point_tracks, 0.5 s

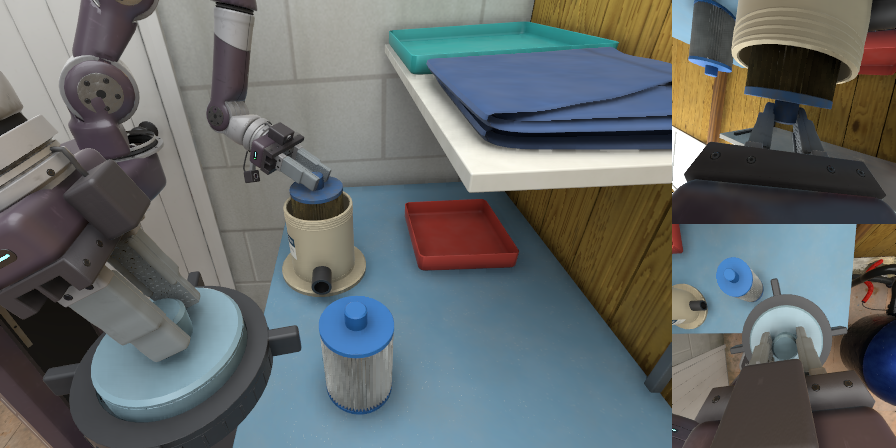R -125 70 277, 43 72 54, 14 53 -83, 35. L -34 -86 672, 80 57 -21, 53 -49 69, 29. Base. Camera 1333, -6 -83 -55
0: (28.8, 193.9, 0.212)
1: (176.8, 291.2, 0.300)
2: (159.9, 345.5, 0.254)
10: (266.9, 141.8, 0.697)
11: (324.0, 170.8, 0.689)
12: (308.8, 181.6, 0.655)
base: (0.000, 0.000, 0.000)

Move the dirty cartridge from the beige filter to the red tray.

0: (23.2, 193.5, 0.211)
1: (172.4, 295.4, 0.294)
2: (158.1, 340.1, 0.257)
10: (257.7, 73.8, 0.634)
11: (319.4, 104.9, 0.623)
12: (306.3, 111.4, 0.596)
